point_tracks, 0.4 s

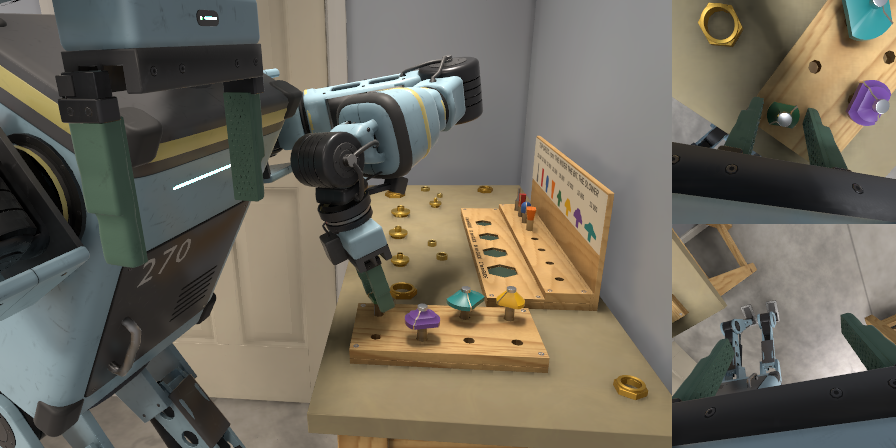R -86 -10 320, 4 94 33, -38 32 -87, 110. L 59 98 737, 33 85 40, 30 31 -90, 42. Base. Camera 396, -4 -94 -33
0: (166.3, -7.3, 0.280)
1: (250.5, 180.4, 0.376)
2: (115.4, 244.1, 0.263)
10: (349.2, 219.6, 0.688)
11: (385.5, 302.3, 0.708)
12: (368.8, 283.3, 0.765)
base: (0.000, 0.000, 0.000)

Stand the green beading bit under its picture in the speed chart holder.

0: (166.4, -6.9, 0.280)
1: (250.6, 180.7, 0.376)
2: (115.4, 244.7, 0.263)
10: (349.5, 219.4, 0.688)
11: (379.7, 295.3, 0.728)
12: (374.4, 289.2, 0.746)
